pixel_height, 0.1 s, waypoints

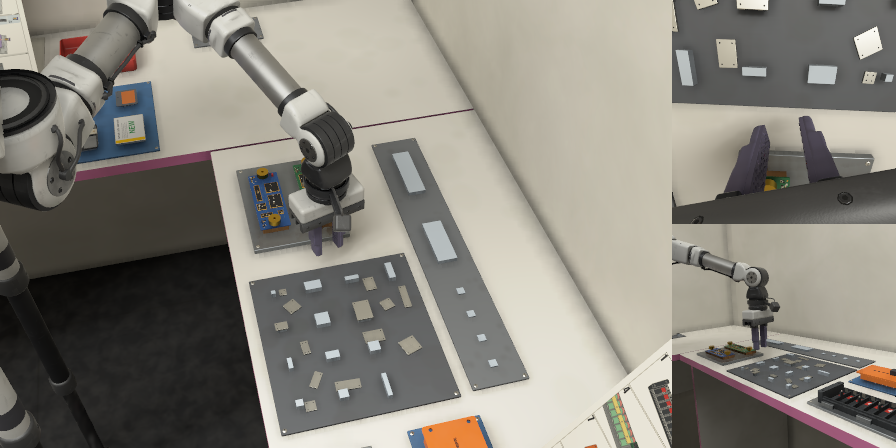R -19 963 867, 0 100 1, -87 0 -49, 29. Base. Camera 1018, 0 73 69, 100 0 0

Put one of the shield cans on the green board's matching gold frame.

R342261054499456500500 B500500500
